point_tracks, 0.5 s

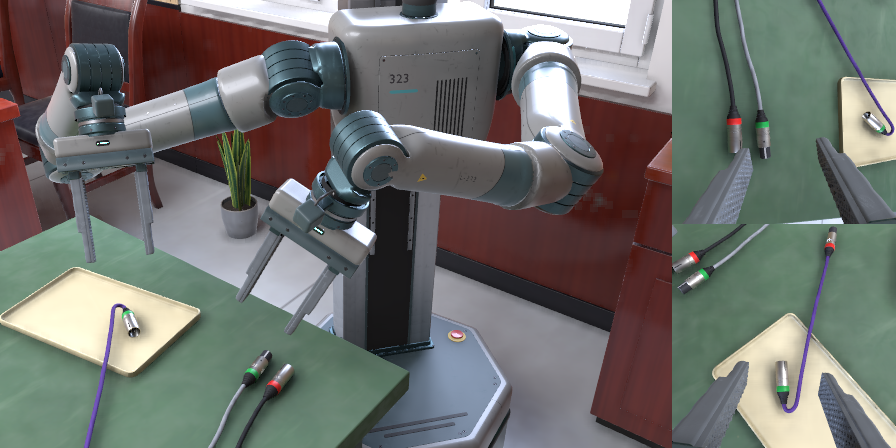R -309 37 983, 13 99 5, -97 14 -22, 70. L -86 108 892, -47 73 49, -83 -55 3, 64. Camera 659, -1 -86 -51
0: (106.9, 165.8, 0.978)
1: (151.1, 244.6, 0.993)
2: (86.3, 253.6, 0.973)
10: (310.6, 239.2, 0.833)
11: (242.0, 287.9, 0.893)
12: (295.5, 323.8, 0.891)

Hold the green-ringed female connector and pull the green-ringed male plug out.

done
